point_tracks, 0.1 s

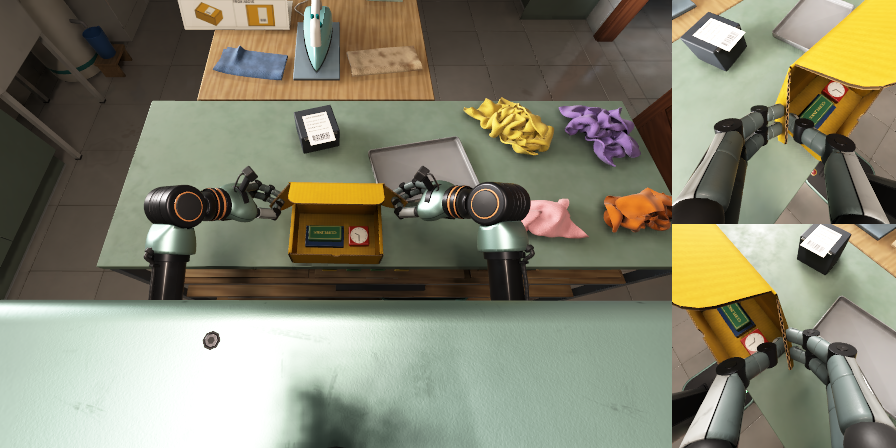R 141 -57 678, -51 -10 86, 59 -76 26, 0, tips 0 -4 144, 12 9 146, -12 12 146. L -136 -54 679, 52 -11 85, 64 71 -30, 0, tips 0 8 145, 12 -7 146, -12 -7 146. Base. Head 0 66. Camera 1627, 0 -41 -91
0: (439.5, 200.2, 0.575)
1: (394.6, 201.4, 0.675)
2: (399.4, 194.9, 0.680)
3: (0.000, -0.004, 0.144)
4: (0.012, 0.009, 0.146)
5: (-0.012, 0.012, 0.146)
10: (232.5, 202.1, 0.577)
11: (277.8, 202.3, 0.676)
12: (272.7, 196.3, 0.682)
13: (0.000, 0.008, 0.145)
14: (0.012, -0.007, 0.146)
15: (-0.012, -0.007, 0.146)
base: (0.000, 0.000, 0.000)
head: (0.002, 1.150)

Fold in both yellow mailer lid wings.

0: (433.7, 212.0, 0.579)
1: (388.2, 206.1, 0.674)
2: (394.3, 201.4, 0.681)
3: (0.000, 0.009, 0.138)
4: (0.012, -0.002, 0.141)
5: (-0.012, 0.000, 0.141)
10: (237.6, 212.9, 0.581)
11: (283.4, 206.1, 0.675)
12: (277.2, 201.6, 0.683)
13: (0.000, -0.006, 0.138)
14: (0.012, 0.003, 0.142)
15: (-0.012, 0.005, 0.141)
head: (0.004, 1.150)
